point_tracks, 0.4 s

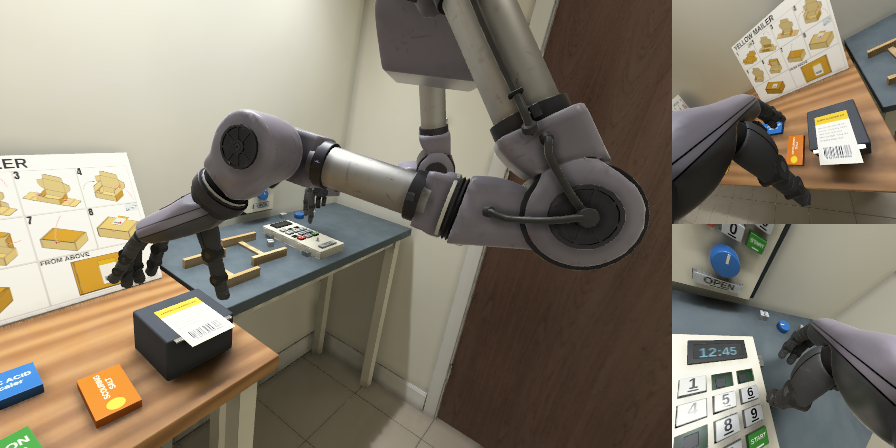R -91 -28 1206, -13 92 36, -17 -38 91, 49, tips 15 15 125, 23 79 125, 5 79 125, -11 40 66, -27 37 60. L -206 77 479, -13 94 33, 96 20 -19, 96, tips 15 12 123, 26 -105 124, 5 -106 125, -16 -106 122, -40 -102 103. Base. Camera 443, 13 -94 -32
0: (311.9, 180.3, 1.162)
1: (309.2, 218.3, 1.174)
2: (307.1, 211.0, 1.237)
3: (0.015, 0.015, 0.125)
4: (0.023, 0.079, 0.125)
5: (0.005, 0.079, 0.125)
6: (-0.011, 0.040, 0.066)
7: (-0.027, 0.037, 0.060)
10: (181.0, 194.0, 0.440)
11: (220.8, 290.1, 0.469)
12: (144.7, 270.3, 0.490)
13: (0.015, 0.012, 0.123)
14: (0.026, -0.105, 0.124)
15: (0.005, -0.106, 0.125)
16: (-0.016, -0.106, 0.122)
17: (-0.040, -0.102, 0.103)
base: (0.000, 0.000, 0.000)

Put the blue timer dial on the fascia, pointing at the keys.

0: (308.1, 175.3, 1.228)
1: (311.3, 211.1, 1.249)
2: (297.3, 205.5, 1.287)
3: (0.015, 0.014, 0.125)
4: (0.024, 0.079, 0.125)
5: (0.005, 0.079, 0.126)
7: (-0.027, 0.038, 0.059)
10: (181.2, 194.1, 0.441)
11: (220.9, 290.2, 0.469)
12: (144.7, 270.4, 0.490)
